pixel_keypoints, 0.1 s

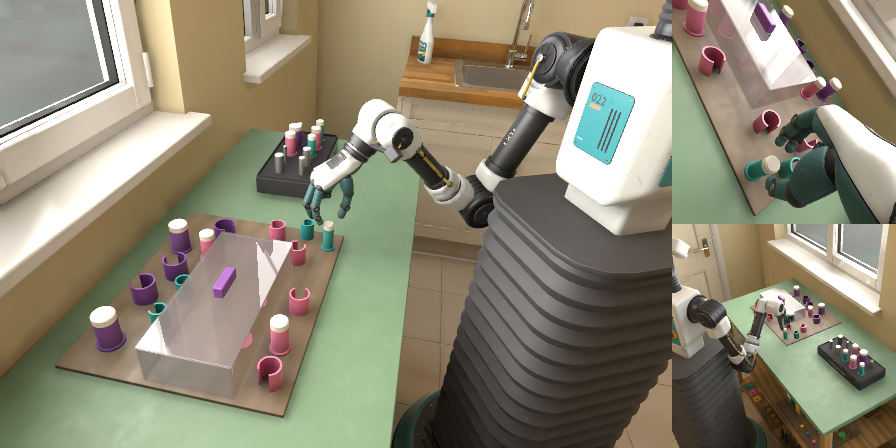R -13 -19 973, -5 83 55, -92 17 -34, 37, tips 15 21 125, 24 73 125, 6 73 125, -10 40 65, -21 39 60. Base. Camera 616, 5 -83 -55

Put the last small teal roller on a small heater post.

R495422513502494509483499513t500506500i500495500m500495500r500500500l500500500 B500500500
